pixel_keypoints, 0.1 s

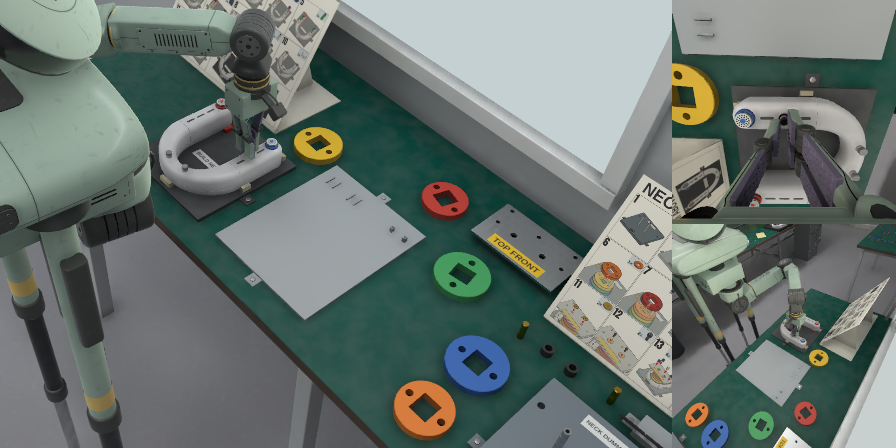R -166 -153 1519, -10 68 73, -71 46 -53, 8. Base. Camera 1093, 10 -68 -73

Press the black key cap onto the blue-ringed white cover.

R415314507417385505410391508
